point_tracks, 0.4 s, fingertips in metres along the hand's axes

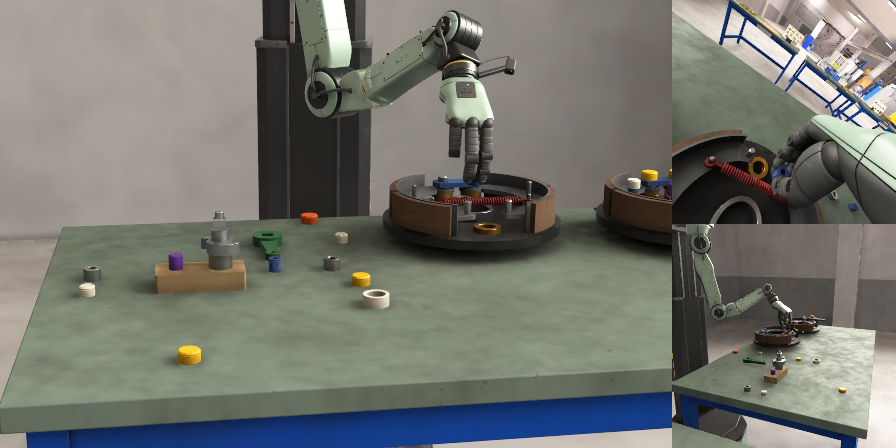R 241 -91 1855, -1 97 25, 2 25 -97, 11, tips 19 41 148, 31 71 151, 7 70 149, -13 51 68. Base. Camera 1349, 0 -97 -26
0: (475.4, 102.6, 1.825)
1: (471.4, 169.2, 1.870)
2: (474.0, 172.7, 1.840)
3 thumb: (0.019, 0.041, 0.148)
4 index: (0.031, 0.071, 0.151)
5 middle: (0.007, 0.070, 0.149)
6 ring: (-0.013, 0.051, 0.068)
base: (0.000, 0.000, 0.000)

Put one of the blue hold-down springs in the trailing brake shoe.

0: (521.1, 94.6, 1.886)
1: (517.1, 159.7, 1.927)
2: (518.8, 161.9, 1.908)
3 thumb: (0.021, 0.053, 0.145)
4 index: (0.029, 0.063, 0.148)
5 middle: (0.007, 0.064, 0.147)
